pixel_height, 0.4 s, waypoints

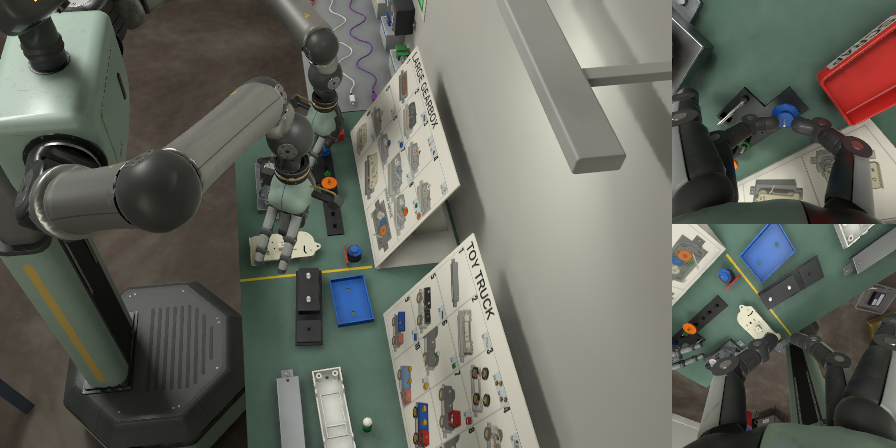R -78 1012 759, -1 100 -3, -40 -3 -91, 14, tips 0 -16 145, 23 102 130, 0 15 146, -23 102 129. L -35 1224 1153, -3 100 -4, 62 5 78, 12, tips 0 17 129, 23 -94 136, 0 -13 130, -23 -96 135. Base. Camera 1251, 0 80 60, 100 0 0

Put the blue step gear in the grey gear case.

R295225238500490499501t500501500i500500500m500500500r500500500 L323148034500500500488t500498499i500502502m500502499r500504503 B500500500
